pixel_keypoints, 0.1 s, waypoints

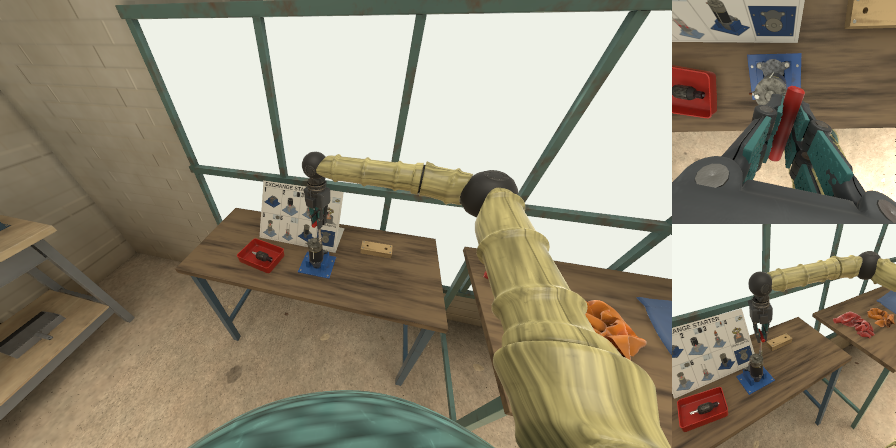R -65 -11 869, 0 77 64, 85 34 -40, 14. Camera 830, 0 -76 -64

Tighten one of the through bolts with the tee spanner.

R481455501480495493485494510
